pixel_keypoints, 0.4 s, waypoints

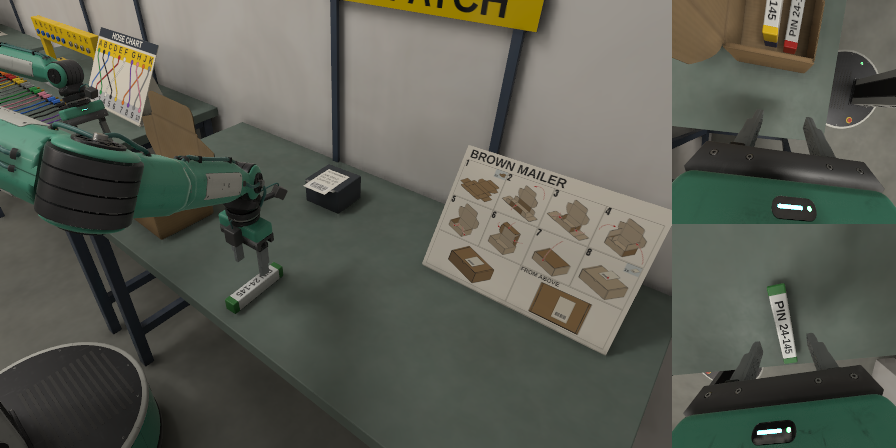R -184 83 1019, 1 80 60, 79 36 -49, 66. L -690 -227 1364, 27 89 36, -68 44 -59, 60. Base. Camera 758, -1 -81 -59

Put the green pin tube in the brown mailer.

R412525540413581527426593547 L245322500 B500500500
